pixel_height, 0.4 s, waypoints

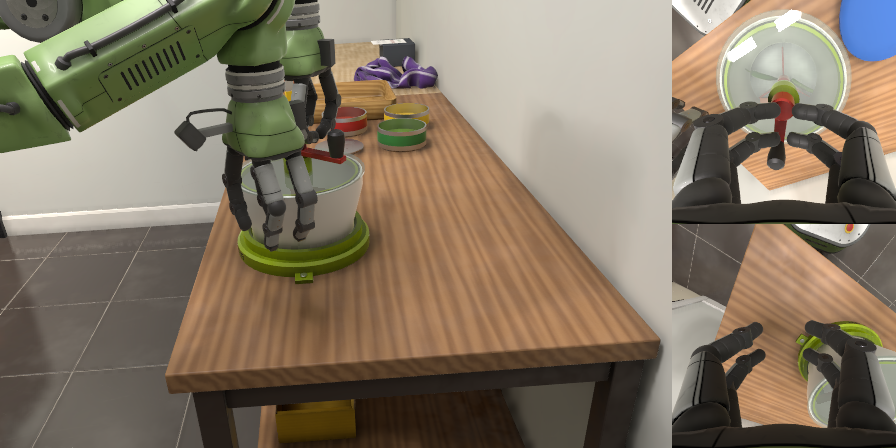R -90 292 602, 0 100 0, -57 0 82, 46, tips 18 -31 146, 18 31 147, -18 31 147, -18 -32 147. L -54 247 767, 0 100 0, 45 0 89, 10, tips 18 15 131, 18 -11 130, -18 -11 131, -18 11 131. Base. Camera 410, -2 44 90, 100 5 0

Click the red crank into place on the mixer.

R271223118500500500499t500499500i500501500m500500500r500500500 L305142158500500500494t500499499i500506500m500507499r500493499 B500500500
